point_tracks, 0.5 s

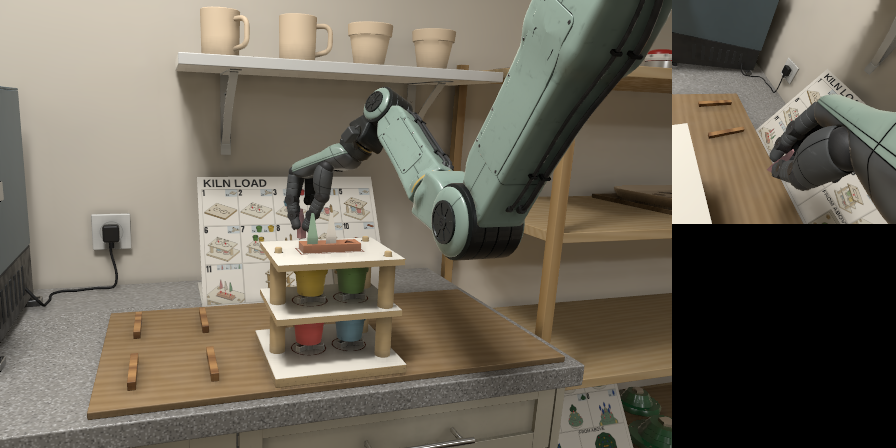R -61 -5 1064, -18 98 11, -83 -21 51, 0, tips 20 49 149, 31 65 150, 8 64 150, -14 52 67. Base. Camera 426, 4 -98 -20
0: (314.5, 159.2, 1.051)
1: (307.5, 221.7, 1.059)
2: (299.2, 219.6, 1.069)
3: (0.020, 0.049, 0.149)
4: (0.031, 0.065, 0.150)
5: (0.008, 0.064, 0.150)
6: (-0.014, 0.052, 0.067)
base: (0.000, 0.000, 0.000)

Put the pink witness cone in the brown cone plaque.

0: (336.1, 142.4, 0.958)
1: (328.0, 210.8, 0.973)
2: (321.4, 208.1, 0.989)
3: (0.020, 0.058, 0.146)
4: (0.030, 0.060, 0.148)
5: (0.008, 0.060, 0.148)
